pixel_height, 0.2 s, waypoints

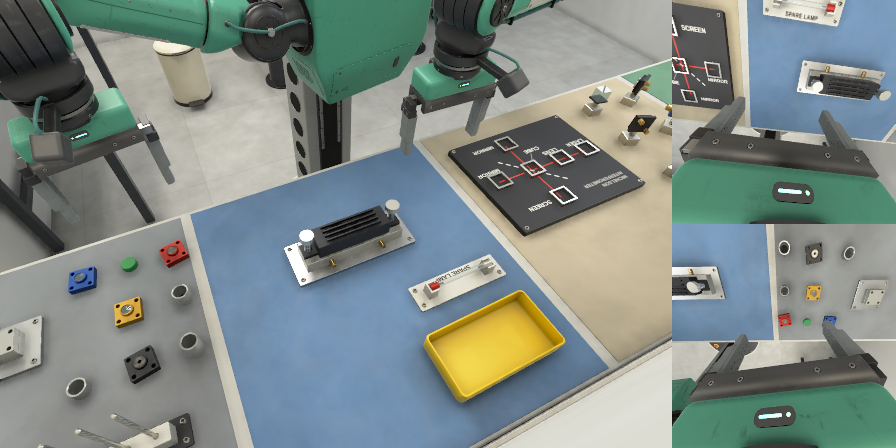R -281 358 335, 0 100 0, -83 0 -55, 110. L 161 400 492, 1 100 1, -93 1 -36, 110. Base. Camera 606, -1 79 62, 100 1 0

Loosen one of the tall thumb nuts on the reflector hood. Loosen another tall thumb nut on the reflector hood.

R120190249500500500500 L414159172499514501500 B500499500
